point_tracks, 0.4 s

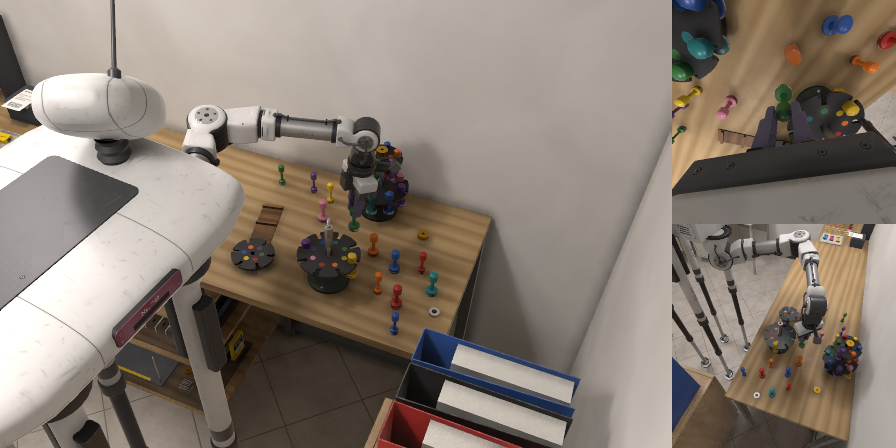R 47 -38 1673, -10 76 65, 38 63 -68, 21. Base. Camera 1256, 0 -73 -68
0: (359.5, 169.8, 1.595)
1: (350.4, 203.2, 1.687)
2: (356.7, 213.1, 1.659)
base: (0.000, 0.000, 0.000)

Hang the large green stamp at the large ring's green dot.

0: (372.2, 186.9, 1.544)
1: (366.6, 220.9, 1.636)
2: (371.6, 228.8, 1.615)
